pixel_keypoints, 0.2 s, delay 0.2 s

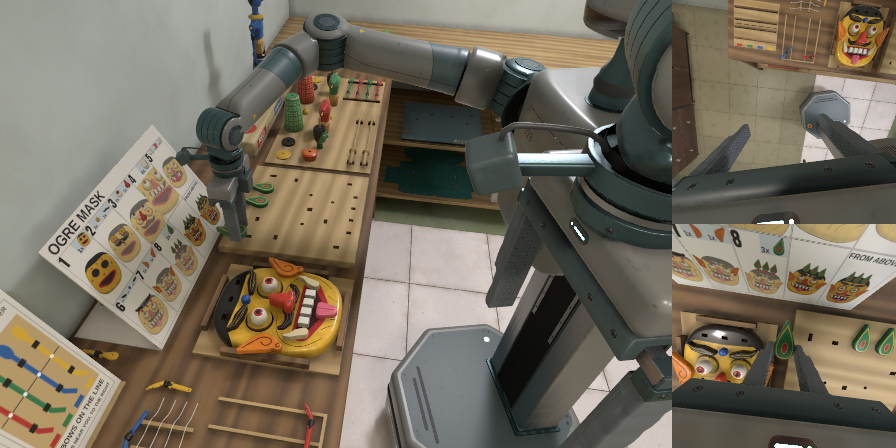R -222 11 1016, -2 73 69, 16 -68 72, 38. L 161 113 363, -2 73 68, -11 -68 72, 128. Base. Camera 795, 2 -73 -68

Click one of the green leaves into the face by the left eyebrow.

R380500409385575418392550414 L756559500662599500741848500 B500500500
